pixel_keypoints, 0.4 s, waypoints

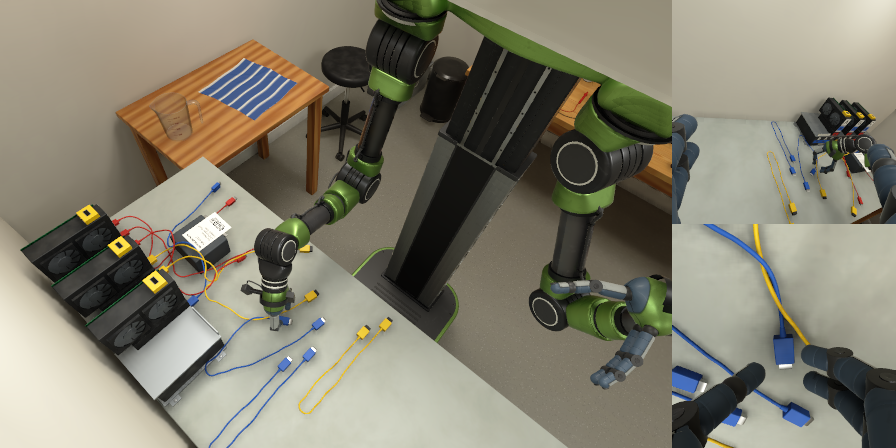R -143 234 1057, 1 56 83, 14 -82 55, 28, tips 0 -23 145, 12 22 147, -12 22 147. L 384 169 631, -93 37 3, -36 -92 17, 126, tips 0 75 145, 12 -74 147, -12 -74 147. Base. Camera 1934, 7 -55 -83

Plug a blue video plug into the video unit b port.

R439606514443649509447619514t500500500i500500500m500499500 L816618500 B500500500
